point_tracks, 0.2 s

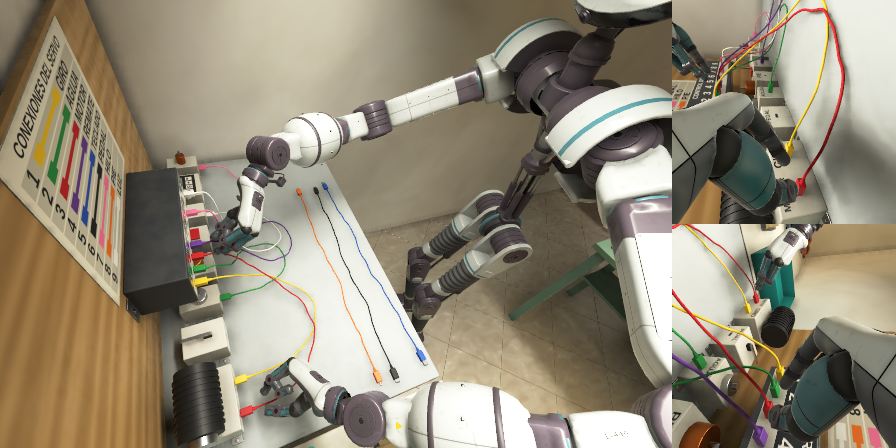R -289 43 753, -79 58 19, 39 72 -57, 12, tips 22 35 153, 23 81 155, 9 55 82. L -150 393 686, -80 55 22, 38 77 -51, 9, tips 21 -38 153, 25 -79 155, 9 -55 81. Base. Camera 869, 14 -63 -76
0: (253.9, 212.0, 0.731)
1: (216.7, 235.6, 0.763)
2: (218.9, 245.5, 0.744)
3: (0.022, 0.035, 0.153)
4: (0.023, 0.081, 0.155)
5: (0.009, 0.055, 0.082)
10: (310.3, 374.5, 0.659)
11: (270.0, 404.9, 0.679)
12: (266.5, 391.3, 0.694)
13: (0.021, -0.038, 0.153)
14: (0.025, -0.079, 0.155)
15: (0.009, -0.055, 0.081)
base: (0.000, 0.000, 0.000)

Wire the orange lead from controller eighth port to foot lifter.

0: (260.0, 210.0, 0.732)
1: (222.6, 232.5, 0.766)
2: (224.4, 242.3, 0.747)
3: (0.021, 0.035, 0.153)
5: (0.009, 0.053, 0.087)
10: (316.2, 370.0, 0.662)
11: (276.8, 402.6, 0.679)
12: (272.3, 388.0, 0.695)
13: (0.021, -0.036, 0.153)
14: (0.024, -0.081, 0.155)
15: (0.009, -0.055, 0.088)
